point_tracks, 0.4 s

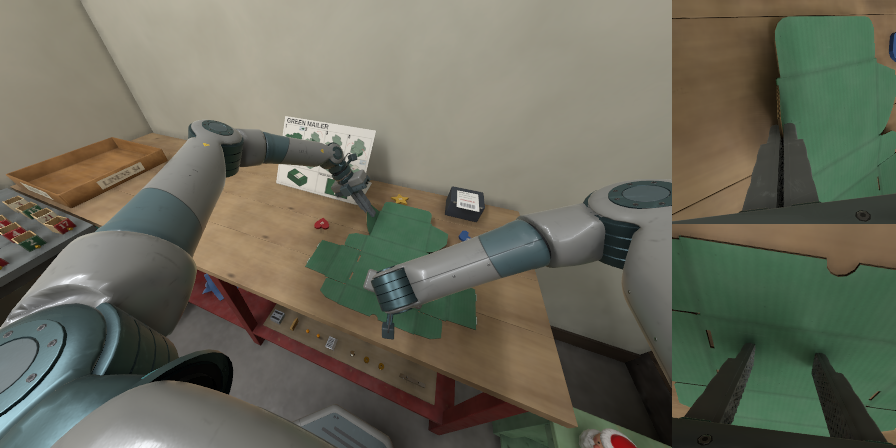R 165 183 650, 23 25 94, -92 -27 29, 60. L 130 -40 832, 58 69 44, 72 -17 -67, 2. Base. Head 26 43. Camera 597, 0 -73 -68
0: (392.4, 286.9, 0.537)
1: (405.6, 291.1, 0.638)
2: (378.4, 281.3, 0.661)
10: (352.4, 187.8, 0.779)
11: (372.4, 211.6, 0.825)
12: (367.6, 212.8, 0.839)
base: (0.000, 0.000, 0.000)
head: (0.460, 0.751)

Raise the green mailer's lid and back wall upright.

0: (391.9, 289.1, 0.546)
1: (404.5, 293.5, 0.648)
2: (377.5, 284.1, 0.670)
10: (334.6, 189.8, 0.714)
11: (366.2, 206.8, 0.742)
12: (363.0, 208.0, 0.760)
